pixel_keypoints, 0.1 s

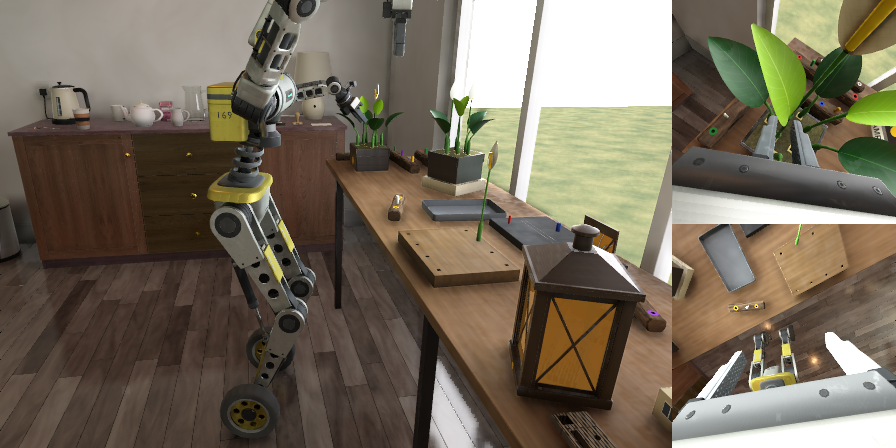R 160 -444 1211, -1 94 35, -8 35 -93, 110. L 117 -459 2080, 61 55 57, 54 25 -81, 20. Base. Camera 1315, 1 -94 -35

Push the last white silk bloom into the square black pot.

R564164500 L505310490524339490519339491
